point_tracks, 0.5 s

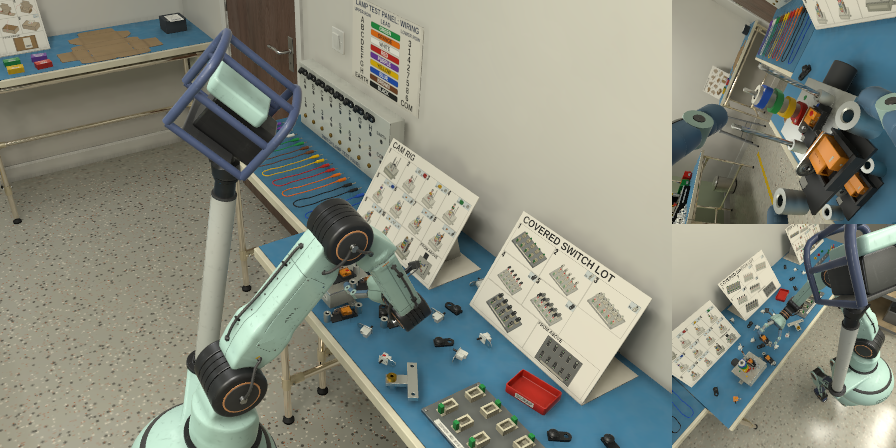R 86 122 1834, -32 -29 90, 8 94 33, 110, tips 0 -54 148, 62 30 148, -60 28 147. Base. Camera 1284, -1 -83 -55
0: (386.3, 287.7, 1.726)
1: (366.6, 246.9, 1.812)
2: (369.8, 293.1, 1.855)
3: (0.000, -0.054, 0.148)
4: (0.062, 0.030, 0.148)
5: (-0.060, 0.028, 0.147)
base: (0.000, 0.000, 0.000)

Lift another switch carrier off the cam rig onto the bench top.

0: (399.1, 333.2, 1.703)
1: (384.5, 291.3, 1.795)
2: (385.7, 332.1, 1.833)
4: (0.043, 0.025, 0.150)
5: (-0.040, 0.024, 0.149)
